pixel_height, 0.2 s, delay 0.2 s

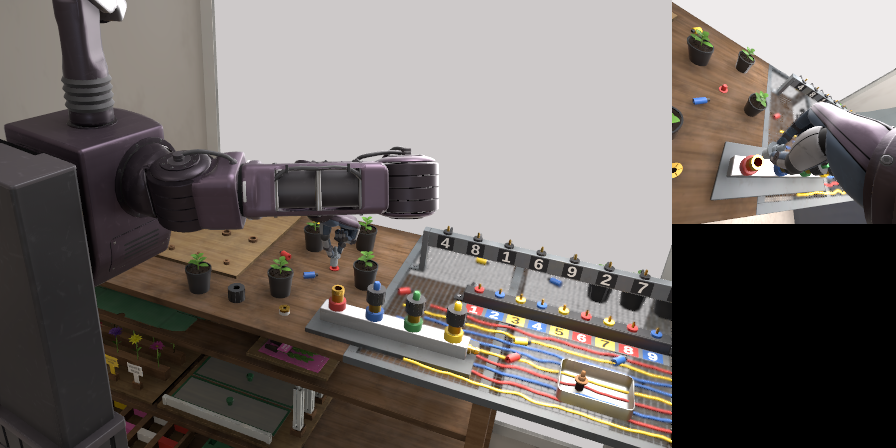R 27 594 1057, 0 100 0, 75 0 66, 3, tips 13 28 104, 13 50 105, 5 38 55, -9 35 48, -18 35 44. Base. Camera 773, 2 45 89, 100 -5 0

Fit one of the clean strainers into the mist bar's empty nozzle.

R340258162500500500497t500505498i501494498m500500500r500500500l500500500 B500500500
